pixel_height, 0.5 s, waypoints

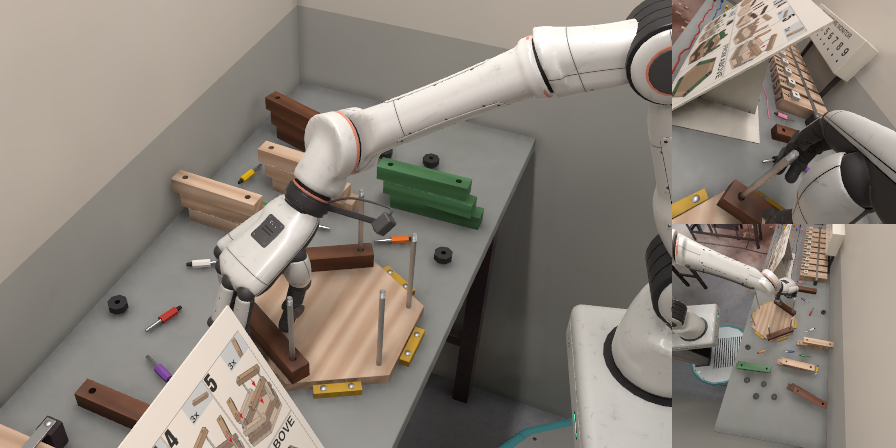R -98 886 795, -5 100 -3, -79 -6 -61, 45, tips 22 33 177, 34 99 178, 9 100 178, -14 57 87, -31 56 79. Base. Camera 969, 0 65 76, 100 0 0

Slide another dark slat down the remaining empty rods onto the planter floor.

R188355099508468492499t500500500i500500500m500500500r500500506l500500504 B500500500
